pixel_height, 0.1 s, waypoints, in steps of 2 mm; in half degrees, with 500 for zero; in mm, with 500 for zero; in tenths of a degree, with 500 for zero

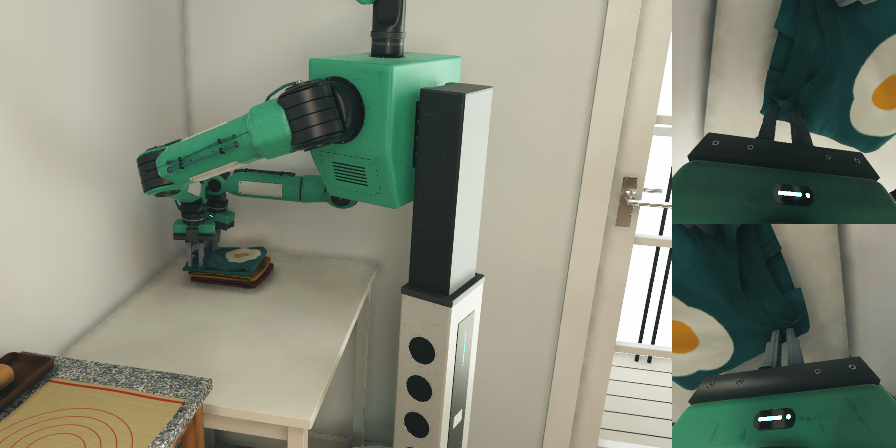R -360 742 1943, -13 99 4, -92 -14 38, 9. L -383 739 1805, 0 100 -1, 100 0 2, 20. Base. Camera 1586, 1 32 95, 100 -3 0

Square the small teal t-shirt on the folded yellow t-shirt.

R212245422500500500501 L194259426500500493514 B501500500
